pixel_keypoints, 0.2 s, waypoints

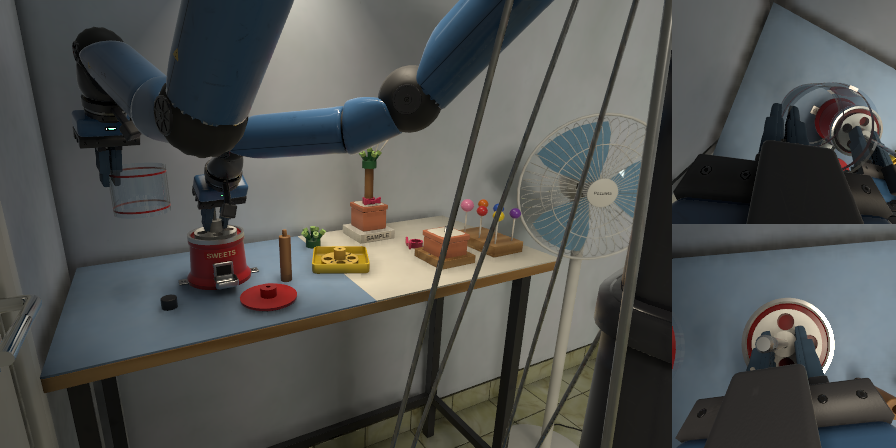R -258 -5 892, -31 64 70, 84 -16 52, 27. L -419 -86 776, -23 82 53, 77 -18 61, 7. Camera 373, -1 -96 -28

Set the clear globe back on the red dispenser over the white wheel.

R385435499363499494395492506 L271337501281428498269430504
